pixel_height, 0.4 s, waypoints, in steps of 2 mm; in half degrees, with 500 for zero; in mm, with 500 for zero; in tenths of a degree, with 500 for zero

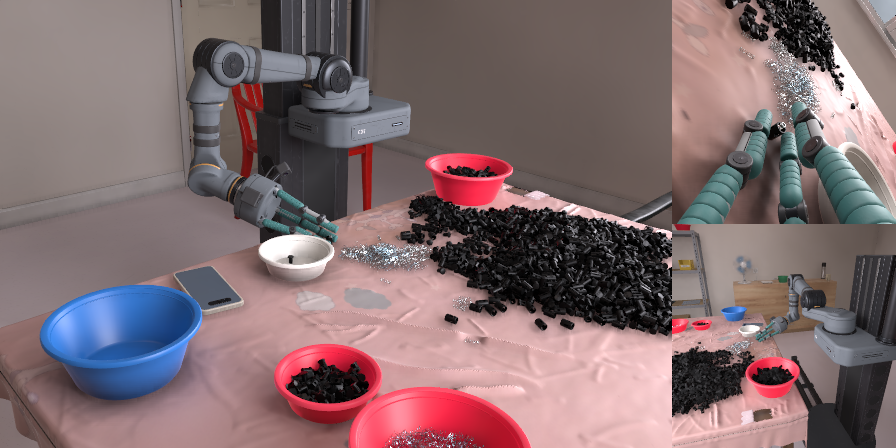R -6 518 1214, 88 30 -37, 27 -95 -12, 25. Base. Camera 1259, 1 38 93, 100 -2 0

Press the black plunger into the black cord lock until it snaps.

R327232373500500500500 B500500500
